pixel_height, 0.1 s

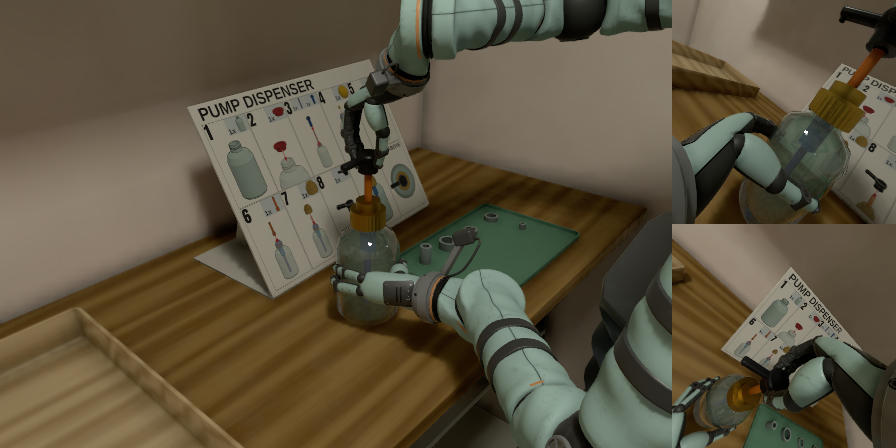R 36 267 731, 2 100 1, -60 1 80, 26, tips 13 17 105, 21 56 105, 5 56 106. L 35 434 716, -24 24 94, 97 0 25, 81, tips 13 13 102, 18 -82 106, 4 -82 106. Base. Camera 513, -1 45 89, 100 2 0

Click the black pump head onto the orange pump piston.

R366158241500501500485t501518496i499492498m500491497 L365267078500500500487t499489502i499521501m500512499 B500500500
